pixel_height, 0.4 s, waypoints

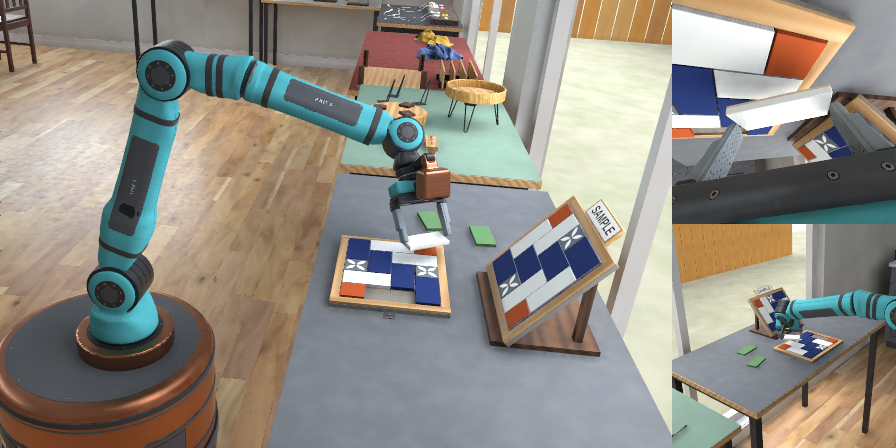R 234 634 1280, 25 78 -57, 92 0 40, 99. Camera 710, 2 44 90, 100 -6 0

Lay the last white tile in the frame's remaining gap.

R401263064499545500491
